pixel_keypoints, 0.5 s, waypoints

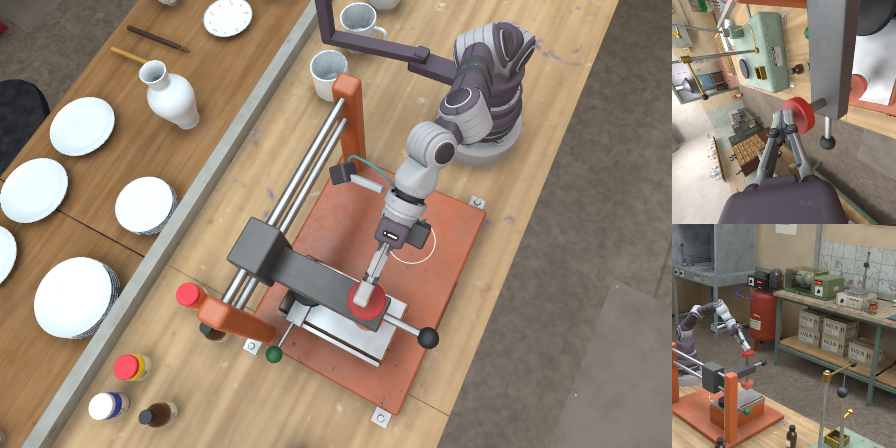R 35 81 528, -35 86 37, 25 -29 92, 0. Camera 849, -9 -33 -94

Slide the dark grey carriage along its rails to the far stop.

R619481468576633446580595515
